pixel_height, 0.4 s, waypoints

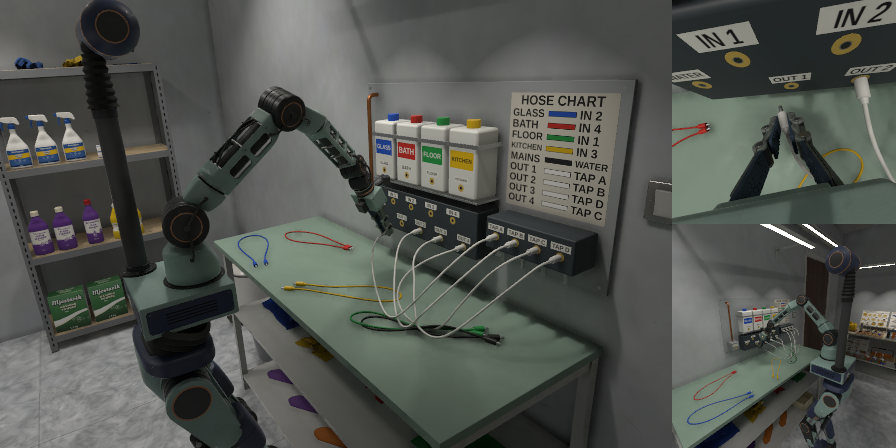R 137 532 1499, 37 86 34, 67 1 -74, 15. Base. Camera 700, -2 32 95, 100 6 0

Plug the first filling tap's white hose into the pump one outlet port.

R384219207500521500491 B500500500
